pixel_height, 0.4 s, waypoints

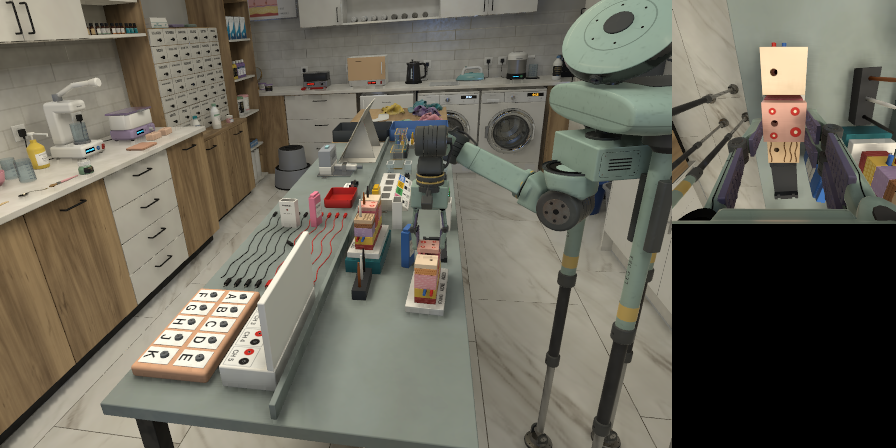R 197 486 1006, 0 100 0, -96 0 28, 49. Base. Camera 631, -2 39 92, 100 6 0

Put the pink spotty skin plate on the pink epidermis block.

R428245130500500500491
